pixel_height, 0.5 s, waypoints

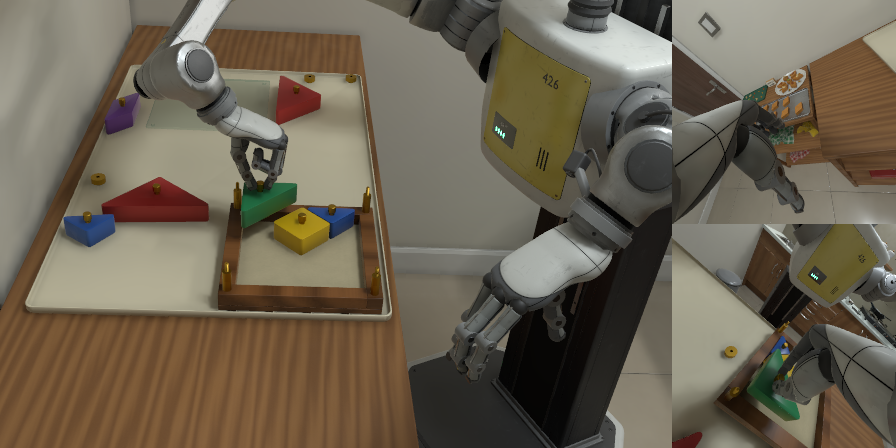R -82 695 1114, 2 100 -2, 99 -2 13, 2, tips 16 37 134, 17 62 135, 7 49 68, -11 47 60. L 220 577 629, 0 100 0, 90 0 43, 104, tips 9 10 133, 25 -112 135, 6 -113 135, -11 -113 131. Base. Camera 810, 3 57 82, 100 -6 0

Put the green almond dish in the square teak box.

R260185107500501500498t499513496i502488496m500500500r500500500 L507340234500500500500 B500500500
